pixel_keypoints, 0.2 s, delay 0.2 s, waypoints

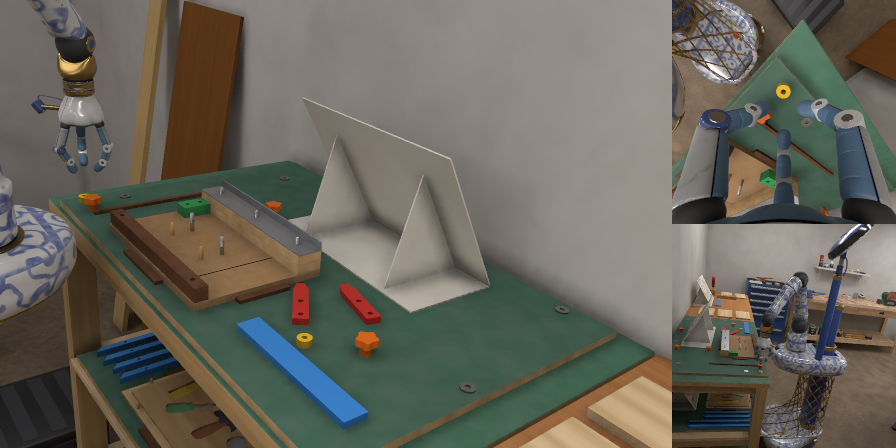R -529 -127 1449, -7 91 40, 59 -29 75, 38, tips 0 -27 147, 23 13 147, -23 13 147. Base. Camera 593, 8 -92 -39

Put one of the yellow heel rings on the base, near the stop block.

R244361513238446515259437511t500500500i500500500m500500500 B500500500
